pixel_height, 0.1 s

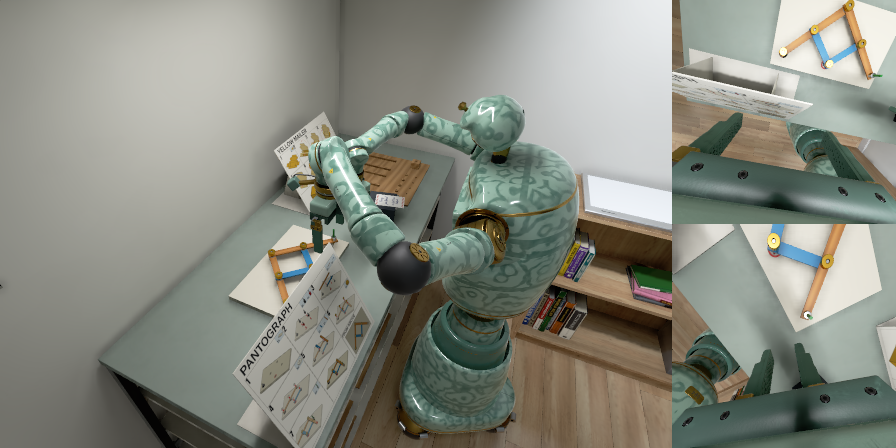R 55 737 985, -1 100 0, -76 -1 65, 30. L -11 592 699, 0 100 0, 43 0 90, 110. Base. Camera 937, 0 63 78, 100 -1 0

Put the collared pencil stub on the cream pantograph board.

R352210201500500499500 L328232345 B500500500
